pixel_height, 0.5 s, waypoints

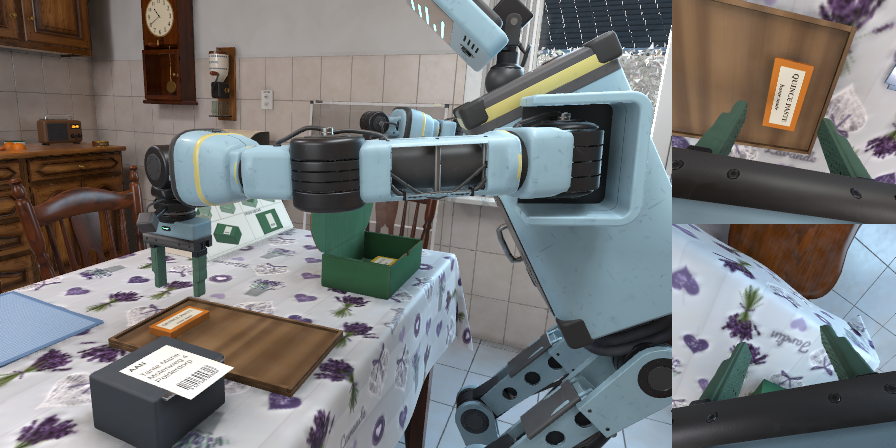R 117 243 1408, 1 100 1, 94 -1 33, 75. L -264 306 772, 0 100 1, -91 -1 41, 76. Base. Camera 394, 1 24 97, 100 -3 0

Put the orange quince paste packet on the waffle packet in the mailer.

R371192150 L180313030500500500500 B499500500
